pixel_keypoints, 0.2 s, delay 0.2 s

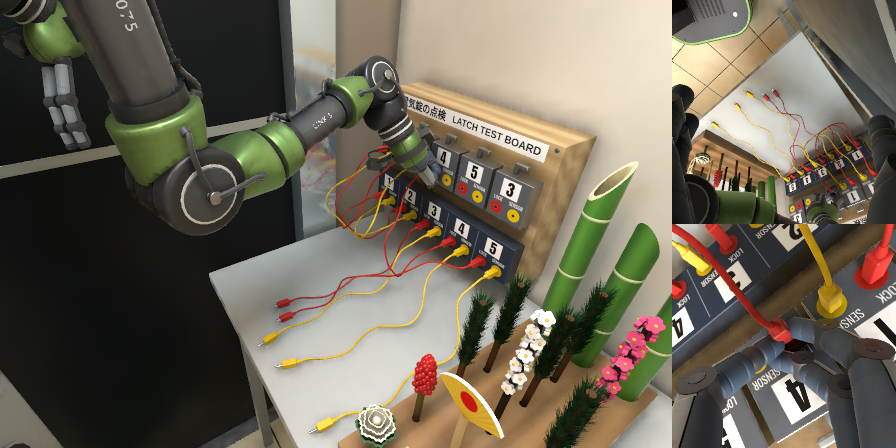R 193 -107 770, 54 27 80, -23 -86 45, 0, tips 0 -8 143, 12 11 145, -12 -6 141. L -346 -167 578, 21 75 62, 21 -66 72, 126, tips 0 75 145, 12 -74 147, -12 -74 147. Base. Camera 1370, 0 -83 -56

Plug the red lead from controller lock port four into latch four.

R572381505597425504593414504t500528482i500469481m500485489 L223210501303306501241370501 B500500500
